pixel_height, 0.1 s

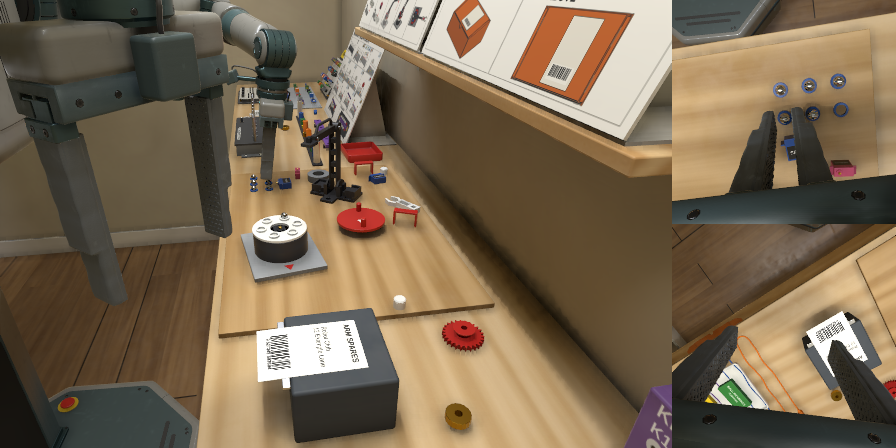R -131 187 307, 0 100 0, 51 0 86, 97. L -155 380 954, -14 99 -2, -16 0 99, 17. Camera 433, 0 47 88, 100 0 0

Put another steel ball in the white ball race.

R168248246 L265174044500500500500
